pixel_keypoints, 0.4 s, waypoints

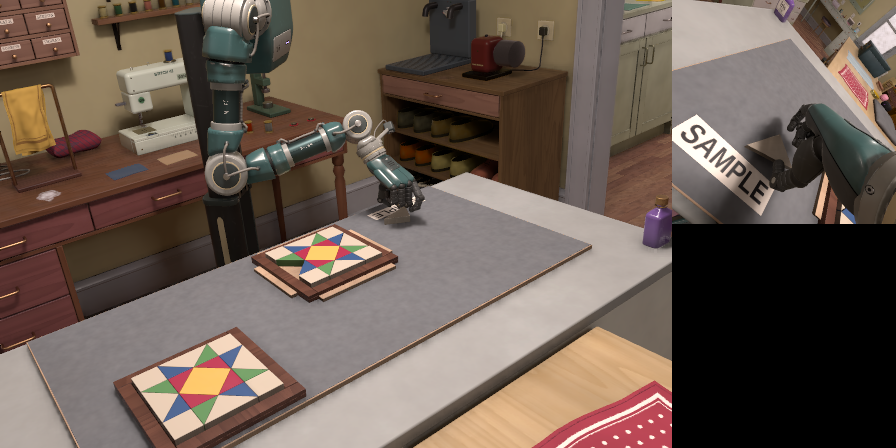R 154 -33 1515, 8 90 42, 75 22 -62, 32, tips 15 14 108, 15 79 109, 6 43 74, -10 41 66, -22 39 60. Base. Camera 664, -9 -90 -42

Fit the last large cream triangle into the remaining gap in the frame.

R563410504558478503574483506t500500499i500500500m500500500r500500499l500500500
